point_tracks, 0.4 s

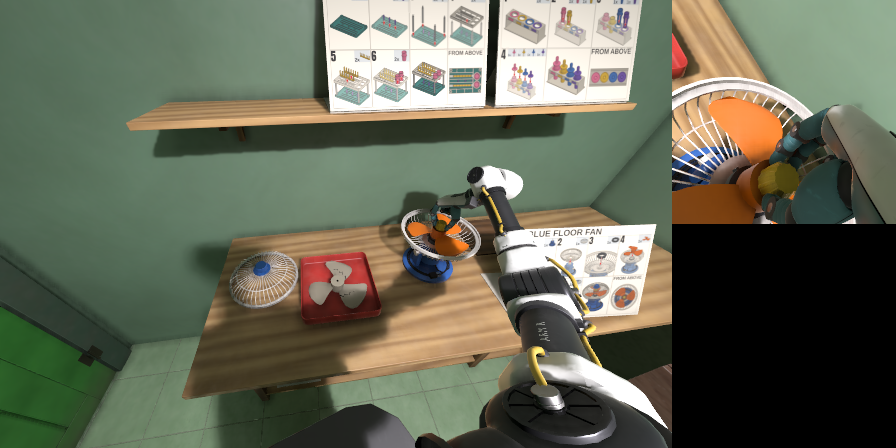R 365 1 776, 0 78 63, -61 -49 61, 24, tips 15 26 124, 24 64 125, 6 65 125, -9 40 63, -21 39 57. Base. Camera 704, 0 -77 -63
0: (451.6, 193.5, 0.701)
1: (446.2, 226.4, 0.763)
2: (434.8, 220.2, 0.789)
3: (0.015, 0.026, 0.124)
4: (0.024, 0.064, 0.125)
5: (0.006, 0.065, 0.125)
6: (-0.009, 0.040, 0.063)
7: (-0.021, 0.039, 0.057)
base: (0.000, 0.000, 0.000)

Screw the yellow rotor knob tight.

0: (451.7, 193.7, 0.700)
1: (442.1, 226.0, 0.764)
2: (439.0, 220.8, 0.787)
3: (0.018, 0.055, 0.113)
4: (0.022, 0.048, 0.120)
5: (0.006, 0.052, 0.119)
6: (-0.010, 0.040, 0.058)
7: (-0.021, 0.040, 0.053)
